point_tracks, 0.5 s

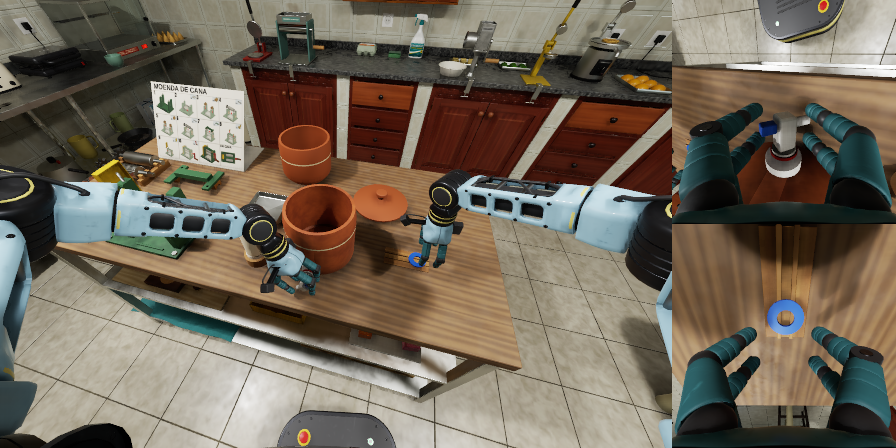R 257 77 671, 7 68 73, 23 -72 65, 57, tips 19 -36 131, 19 37 131, -19 37 131, -19 -36 131. L -83 153 619, 34 69 63, -91 6 42, 44, tips 19 30 131, 19 -30 131, -19 -30 131, -19 30 131. Base. Camera 612, 0 -67 -74
0: (438.5, 221.2, 0.583)
1: (428.0, 262.2, 0.646)
2: (427.6, 240.1, 0.696)
3: (0.019, -0.036, 0.131)
4: (0.019, 0.037, 0.131)
5: (-0.019, 0.037, 0.131)
6: (-0.019, -0.036, 0.131)
10: (279.6, 254.2, 0.543)
11: (292.1, 282.4, 0.632)
12: (313.2, 283.5, 0.605)
13: (0.019, 0.030, 0.131)
14: (0.019, -0.030, 0.131)
15: (-0.019, -0.030, 0.131)
16: (-0.019, 0.030, 0.131)
base: (0.000, 0.000, 0.000)

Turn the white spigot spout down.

0: (438.5, 221.2, 0.583)
1: (428.1, 262.3, 0.646)
2: (427.7, 240.1, 0.696)
6: (-0.019, -0.037, 0.132)
10: (299.0, 262.0, 0.522)
11: (291.5, 280.5, 0.623)
12: (315.2, 286.8, 0.614)
13: (0.019, 0.031, 0.131)
